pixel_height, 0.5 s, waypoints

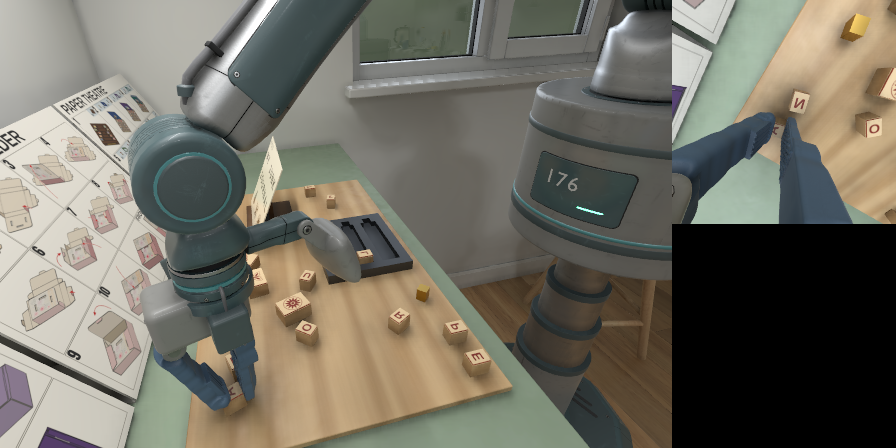R -119 345 246, -1 100 -1, 85 1 53, 13. Base. Camera 381, -2 51 86, 100 4 0

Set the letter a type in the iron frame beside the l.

R239384035500500500498 B500500500
